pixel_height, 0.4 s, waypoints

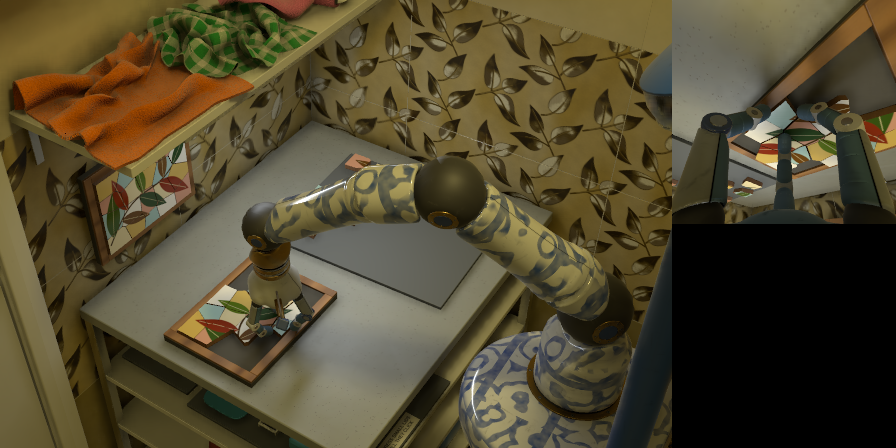R -107 1171 1121, 3 99 16, -95 -2 32, 37, tips 0 -26 147, 23 13 147, -24 15 147. Base. Camera 1206, -1 65 76, 100 1 0

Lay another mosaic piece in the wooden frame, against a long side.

R279318037500500500505t500497500i503502500m498500500 B500500500
